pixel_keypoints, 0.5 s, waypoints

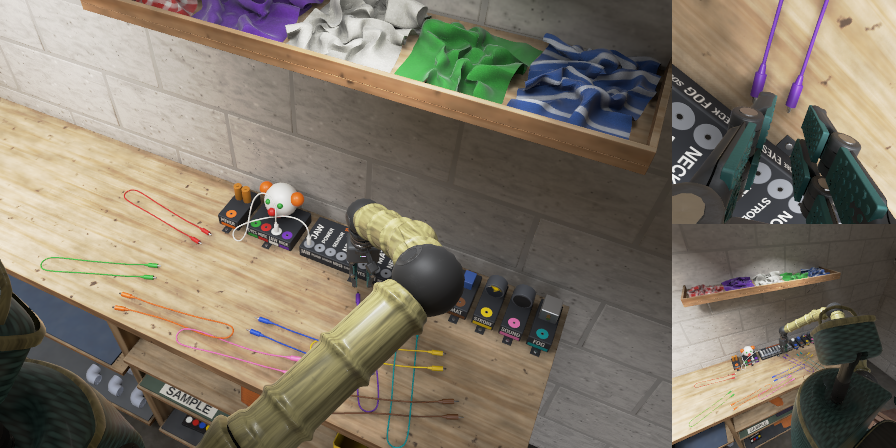R 68 136 1637, 1 66 75, -100 0 1, 25. Camera 2249, 0 -66 -75

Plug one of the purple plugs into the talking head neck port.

R521567516529609514512608515
